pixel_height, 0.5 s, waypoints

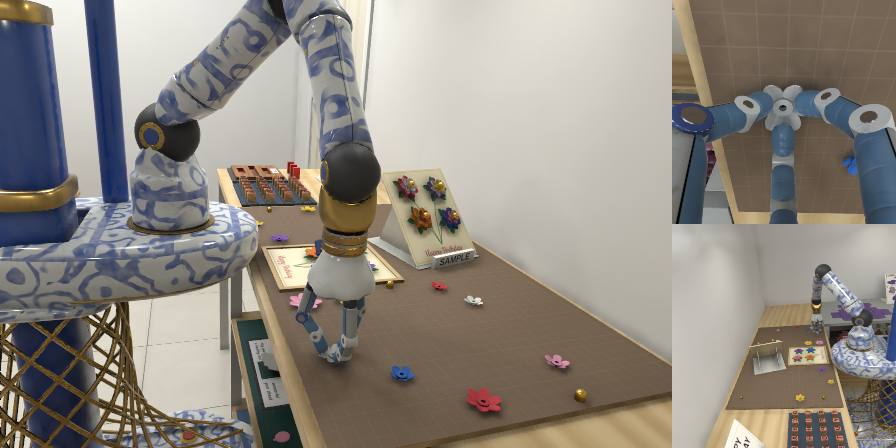R 26 373 566, -1 100 0, 98 1 -19, 20, tips 0 -18 146, 16 9 147, -16 8 147. Base. Camera 402, 2 32 95, 100 -7 0

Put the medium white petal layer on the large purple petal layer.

R341304080500495500485t500504498i494497497m506497498 B500500500
